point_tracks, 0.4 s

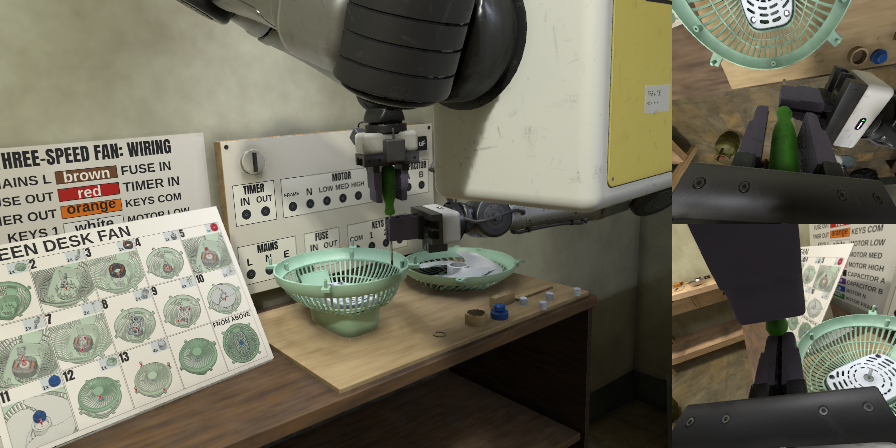R 99 8 967, -97 11 -23, -25 -18 95, 3. L 89 -52 955, 6 98 20, 97 -11 23, 32. Base. Camera 431, -6 -98 -20
0: (456.8, 220.1, 0.994)
1: (395.1, 228.9, 0.956)
2: (390.5, 226.4, 0.977)
10: (384.3, 120.7, 0.931)
11: (401.7, 190.9, 0.961)
12: (372.6, 193.8, 0.949)
base: (0.000, 0.000, 0.000)

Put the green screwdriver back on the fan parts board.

0: (456.9, 220.0, 0.994)
1: (394.9, 228.7, 0.957)
2: (390.9, 226.5, 0.976)
10: (384.3, 117.0, 0.930)
11: (401.9, 187.4, 0.960)
12: (372.6, 190.3, 0.948)
